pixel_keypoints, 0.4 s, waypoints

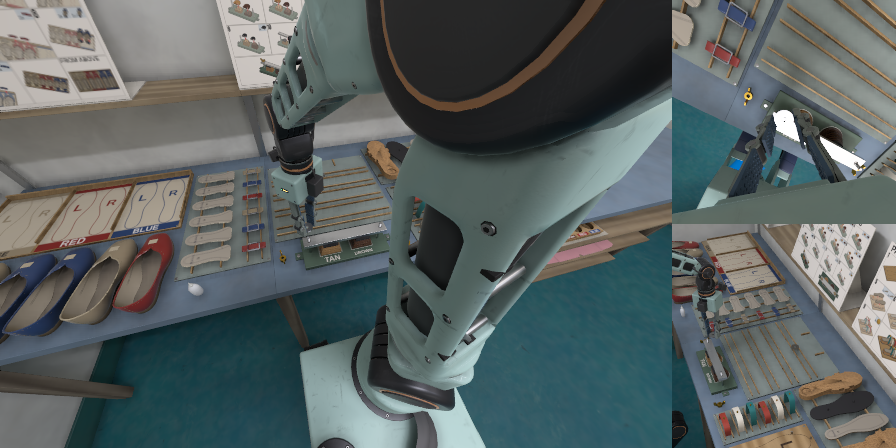R -77 -1 583, 0 64 77, 50 -67 55, 31. Base. Camera 552, 0 -64 -77

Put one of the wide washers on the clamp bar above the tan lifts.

R465459479466519485475501477 B500500500
